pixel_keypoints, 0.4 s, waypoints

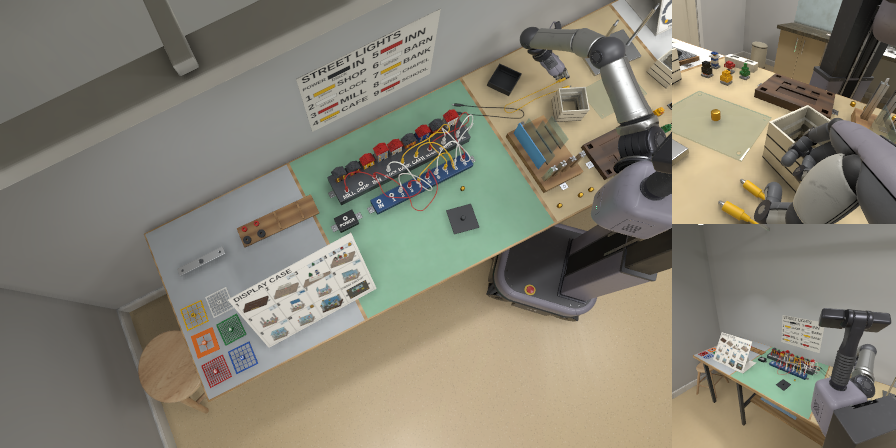R 806 -547 1727, 61 -2 79, 41 87 -29, 11, tips 14 23 90, 14 56 91, 6 36 63, -8 34 56. Base. Camera 1687, -9 -27 -96

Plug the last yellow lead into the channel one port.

R710274544715279542721292541t500500500i500501500m500500500r500500500 B500500500
